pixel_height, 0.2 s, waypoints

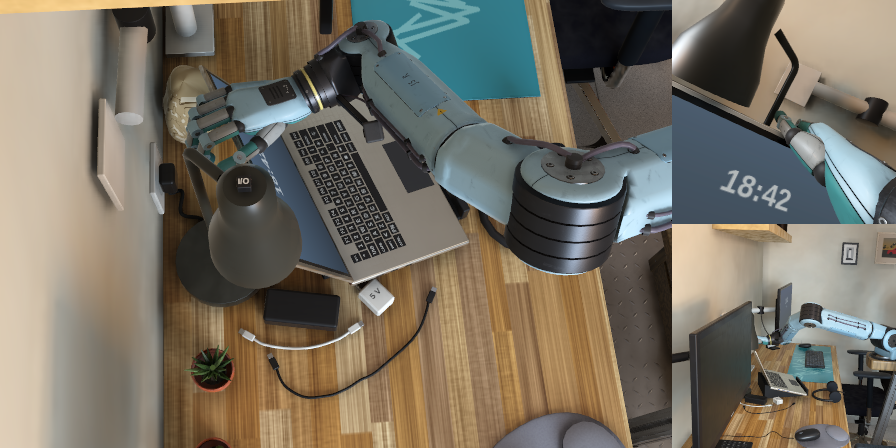R -125 1035 472, -57 71 -41, -70 -68 -19, 0, tips 65 96 79, 23 81 105, 4 84 111, -13 79 106, -31 69 91. Camera 1266, 2 94 35, 100 -2 0

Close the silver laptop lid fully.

R242155229500500500500t500500500i500500500m500500500r500500500
